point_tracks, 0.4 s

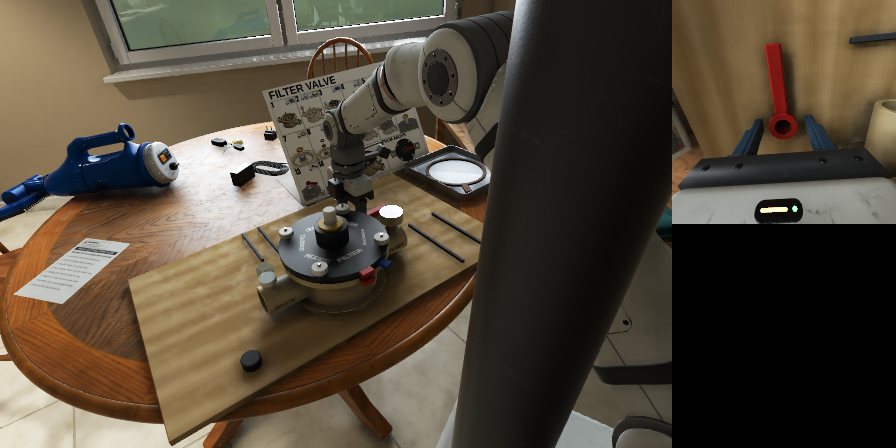R 38 -9 883, 9 82 57, 53 45 -72, 60. Base. Camera 529, -10 -81 -57
0: (347.7, 172.0, 0.815)
1: (342.0, 211.6, 0.912)
2: (361.7, 226.9, 0.854)
base: (0.000, 0.000, 0.000)

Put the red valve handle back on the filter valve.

0: (347.7, 172.4, 0.815)
1: (345.8, 214.8, 0.901)
2: (357.5, 224.0, 0.867)
